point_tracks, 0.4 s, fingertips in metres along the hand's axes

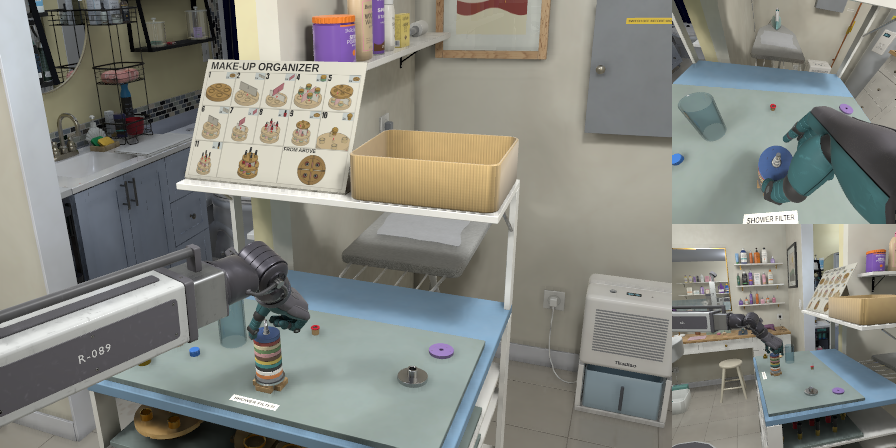R -125 200 1296, -37 76 53, 72 -13 68, 35, tips 16 8 122, 15 84 123, 7 33 78, -8 29 71, -18 30 63. Base. Camera 775, -4 -94 -35
0: (290.8, 282.4, 1.232)
1: (258.5, 330.7, 1.277)
2: (281.0, 323.9, 1.315)
3 thumb: (0.016, 0.008, 0.122)
4 index: (0.015, 0.084, 0.123)
5 middle: (0.007, 0.033, 0.078)
6 ring: (-0.008, 0.029, 0.071)
7 little: (-0.018, 0.030, 0.063)
base: (0.000, 0.000, 0.000)

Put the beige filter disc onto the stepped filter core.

0: (283.2, 274.9, 1.237)
1: (251.2, 323.4, 1.282)
2: (274.6, 316.5, 1.320)
3 thumb: (0.015, 0.008, 0.122)
4 index: (0.015, 0.085, 0.123)
5 middle: (0.006, 0.036, 0.086)
6 ring: (-0.008, 0.030, 0.076)
7 little: (-0.018, 0.032, 0.068)
